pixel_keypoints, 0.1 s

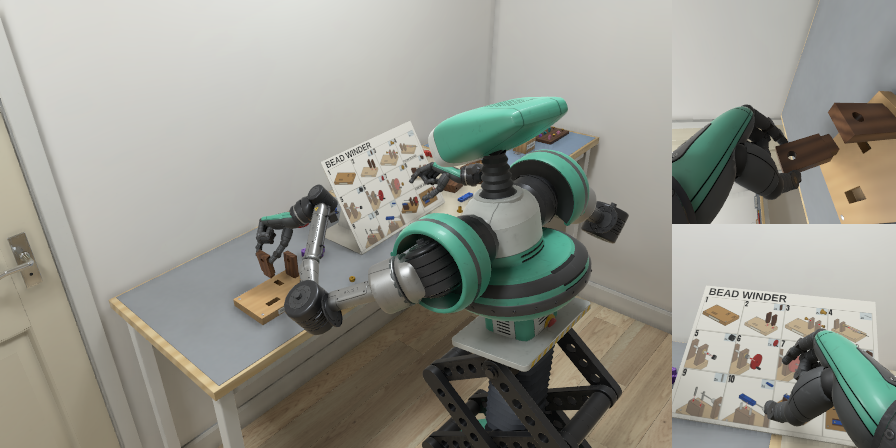R 256 -109 1824, -72 61 33, -50 -79 36, 36, tips 15 12 125, 15 82 126, 6 44 74, -10 40 66, -22 39 60. L -188 81 1585, -43 90 -2, 76 35 -56, 22, tips 15 -20 124, 15 -70 126, 6 -45 63, -10 -42 56, -22 -42 51. Base. Camera 1773, -6 -87 -50

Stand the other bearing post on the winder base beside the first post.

R612408500588458499576433501t500500500i500500500m500500500r500500500l500500500 L458478516438537510432533506t501487498i501513497m500500500r500500500l500500500 B500500500
